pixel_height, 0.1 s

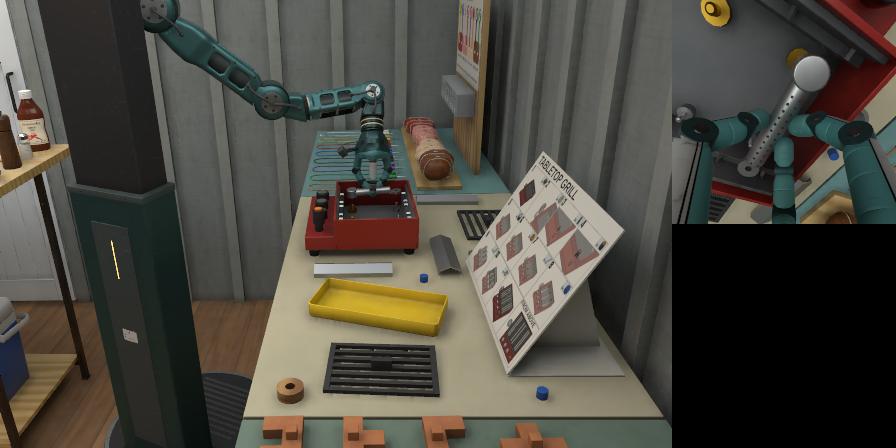R 82 535 1508, 0 100 7, 2 -7 100, 18, tips 0 -24 152, 12 7 149, -12 7 149. Base. Camera 627, -1 39 92, 100 3 0

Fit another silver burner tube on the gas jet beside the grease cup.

R372191080500500500485t500511495i496498497m505497497 B500500500
